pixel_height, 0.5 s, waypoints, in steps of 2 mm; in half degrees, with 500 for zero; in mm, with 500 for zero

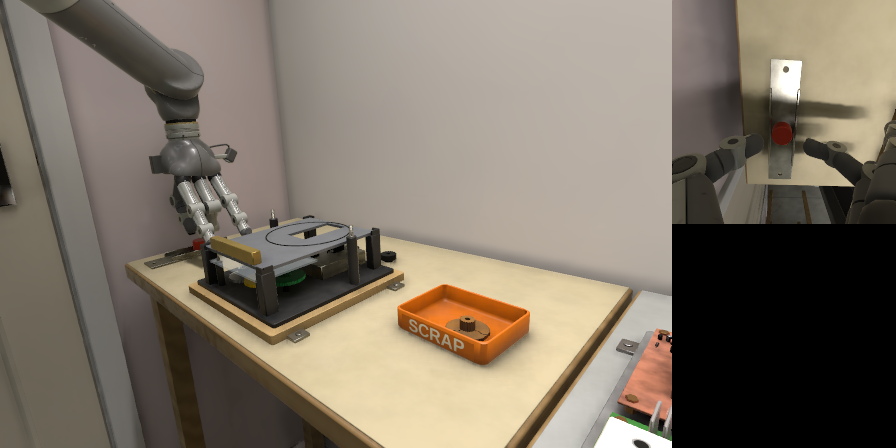R -277 187 733, 1 100 -2, 68 -2 -73, 48, tips 0 -37 163, 30 125 157, 0 34 160, -30 119 162. Camera 1028, -2 25 97, 100 7 0

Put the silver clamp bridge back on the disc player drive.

R199235416500500500501t500500496i500500501m500500500r500504496
